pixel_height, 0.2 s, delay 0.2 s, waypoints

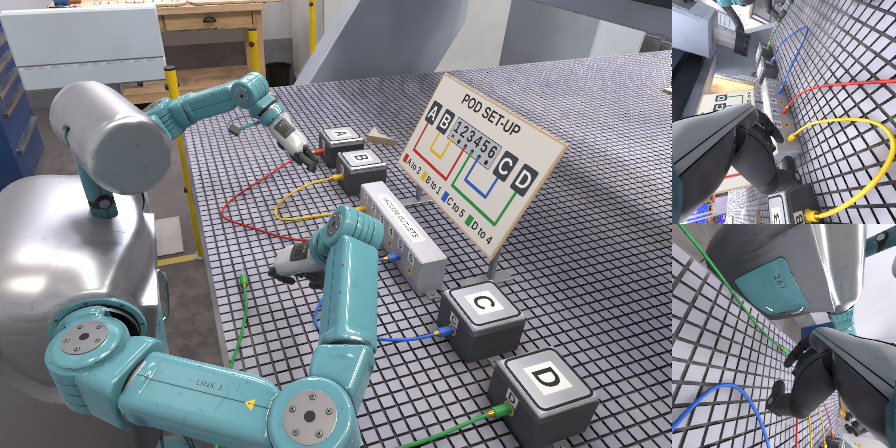R -52 590 678, 11 90 42, -97 0 25, 14, tips 17 26 107, 17 67 108, 7 43 74. L -64 549 1060, 38 88 30, -62 0 78, 14, tips 17 -27 106, 17 -68 108, 7 -43 74. Base. Camera 677, 1 56 83, 100 -1 0

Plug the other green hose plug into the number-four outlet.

R264268074500471500501t501499500i500500500m500500499 L306167128500501500500t500500500i500500499m500500499 B500500500
